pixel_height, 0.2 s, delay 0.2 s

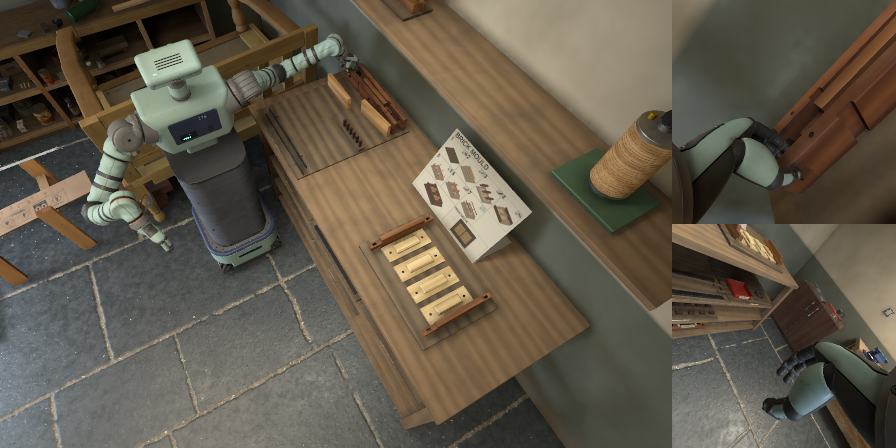R -598 1244 628, 0 100 -1, 76 0 -66, 32, tips 13 17 104, 18 62 105, 3 62 105. L 78 1316 1611, 0 100 0, -87 0 -49, 14, tips 13 -26 104, 19 -53 105, 4 -53 106. Base. Camera 1388, 0 87 50, 100 0 0

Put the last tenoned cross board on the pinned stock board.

R165244145500500500499t500500500i501501500 L347072077500493499486t502477491i499513495m500510496 B500500500
